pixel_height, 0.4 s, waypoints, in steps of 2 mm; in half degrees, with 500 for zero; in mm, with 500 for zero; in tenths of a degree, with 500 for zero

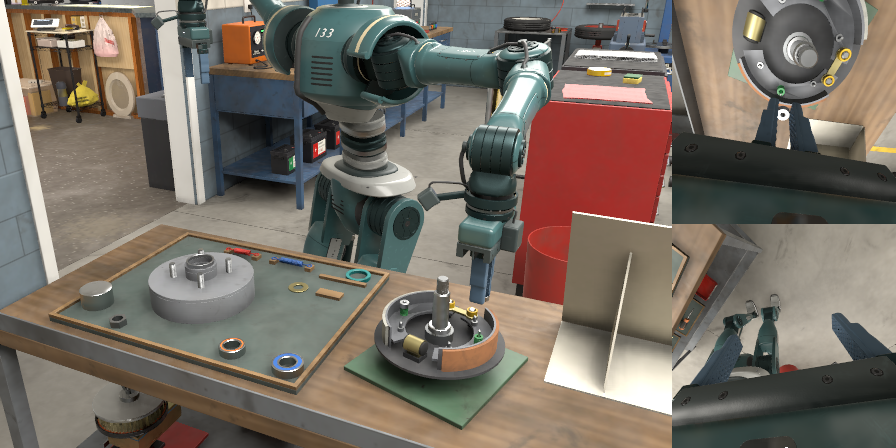R -358 256 1597, 0 100 0, -51 0 86, 110. L 206 427 769, 0 100 1, 50 -1 86, 15. Base. Camera 1444, 0 39 92, 100 0 0

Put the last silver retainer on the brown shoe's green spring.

R196074594 L477315488499500500486
